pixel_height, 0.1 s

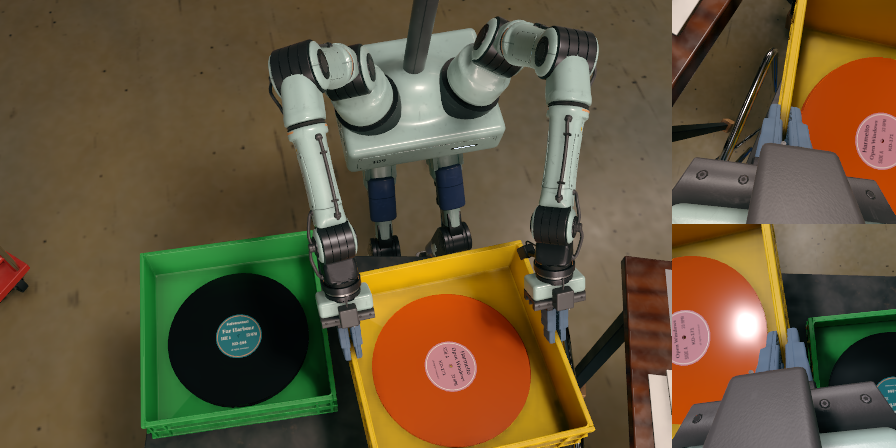R 1 1243 445, 12 82 -56, -98 0 -21, 10. L 373 1243 474, 12 82 -56, -98 0 -21, 10. Camera 1466, -2 87 50, 100 2 0

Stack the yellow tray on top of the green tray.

R348347225500500500490 L551331225499500500490
